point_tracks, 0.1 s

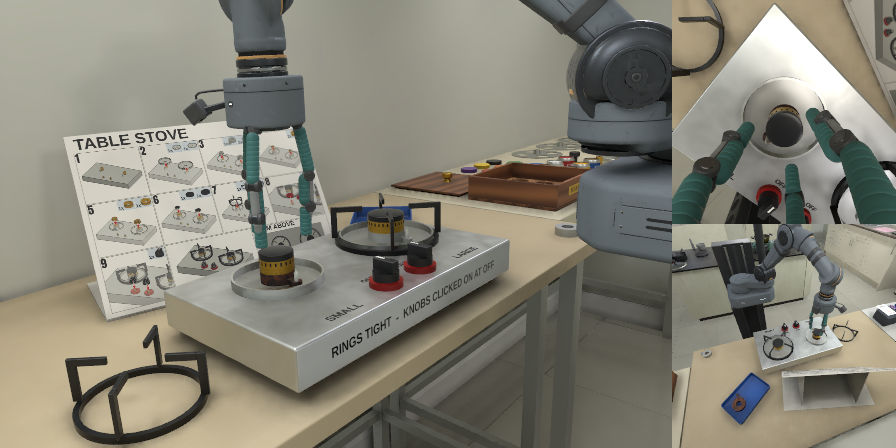R -83 6 766, 5 96 27, -67 -17 73, 69. Camera 356, -5 -96 -27
0: (266.5, 138.1, 0.734)
1: (293.8, 233.7, 0.734)
2: (254.9, 222.0, 0.798)

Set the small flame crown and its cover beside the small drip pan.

0: (266.4, 138.9, 0.734)
1: (291.8, 233.8, 0.738)
2: (256.8, 223.2, 0.795)
